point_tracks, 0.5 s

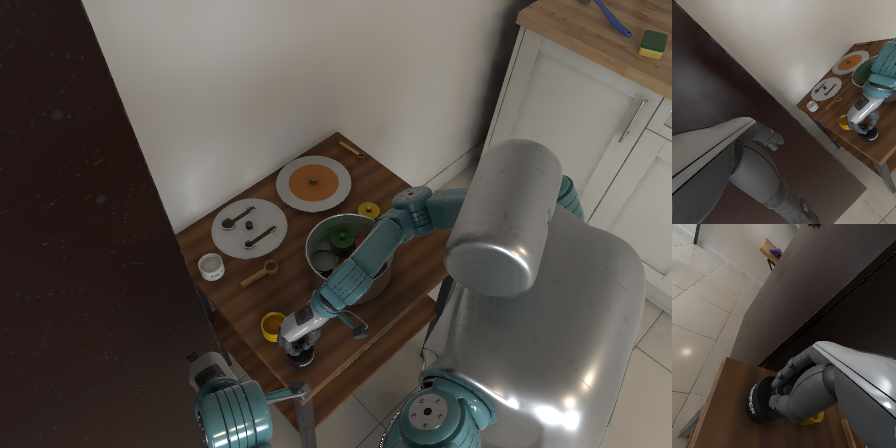R -76 261 1140, -2 62 79, -97 19 -18, 6, tips 15 36 124, 23 57 125, 6 57 125. L -162 256 786, 0 61 79, 61 63 -48, 96, tips 15 12 123, 21 -106 124, 4 -106 125. Base. Camera 1116, 0 -61 -79
0: (297.6, 318.7, 1.045)
1: (305.5, 344.1, 1.142)
2: (293.6, 346.9, 1.137)
3: (0.015, 0.036, 0.124)
4: (0.023, 0.057, 0.125)
5: (0.006, 0.057, 0.125)
10: (209.7, 364.4, 0.691)
11: (245.7, 429.2, 0.758)
12: (205.2, 367.4, 0.814)
13: (0.015, 0.012, 0.123)
14: (0.021, -0.106, 0.124)
15: (0.004, -0.106, 0.125)
base: (0.000, 0.000, 0.000)

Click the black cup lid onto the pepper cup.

0: (302.2, 288.7, 1.015)
1: (308.6, 318.4, 1.110)
2: (298.9, 318.4, 1.109)
3: (0.016, 0.050, 0.119)
4: (0.022, 0.049, 0.123)
5: (0.006, 0.049, 0.122)
10: (210.2, 364.0, 0.690)
11: (246.1, 428.8, 0.757)
12: (205.5, 366.9, 0.813)
